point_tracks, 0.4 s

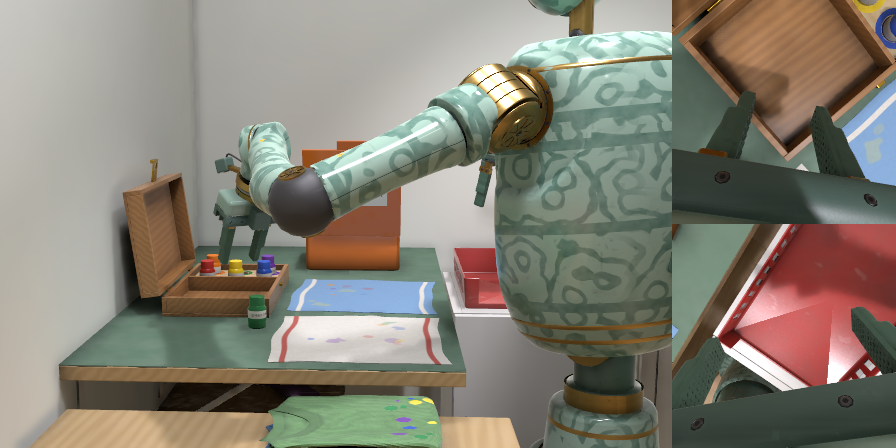R 340 -55 1943, -18 93 32, 70 -11 70, 110. L -167 52 1590, -25 85 47, 83 -7 56, 49. Base. Camera 399, 0 -99 -15
0: (509.4, 142.6, 1.904)
1: (477.5, 199.7, 1.897)
2: (513.2, 194.3, 1.989)
10: (252.8, 193.4, 1.533)
11: (255.9, 251.5, 1.609)
12: (220.5, 254.9, 1.571)
base: (0.000, 0.000, 0.000)

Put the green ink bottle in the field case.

0: (509.5, 142.6, 1.904)
1: (477.6, 199.7, 1.897)
2: (513.2, 194.3, 1.989)
10: (267.6, 199.3, 1.445)
11: (277.5, 263.3, 1.514)
12: (236.6, 266.7, 1.481)
